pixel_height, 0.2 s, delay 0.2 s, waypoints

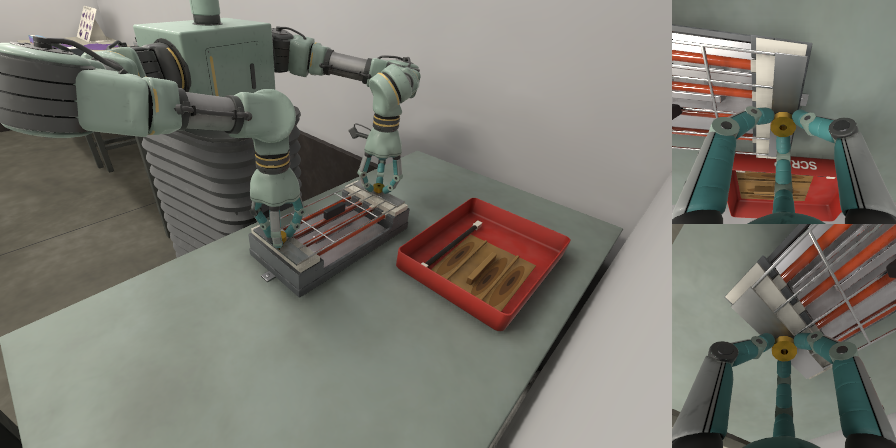R -103 427 561, 0 100 0, 90 0 -43, 27, tips 0 -21 147, 19 11 147, -18 11 147. L 123 427 778, 0 100 0, 16 0 99, 26, tips 0 20 147, 20 -10 147, -18 -11 147. Base. Camera 525, 2 58 82, 100 -3 0

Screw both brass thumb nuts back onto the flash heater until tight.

R278234096500606500481t500517492i478488488m519488488 L378184097500606499482t500484492i477512488m519512488 B500500500
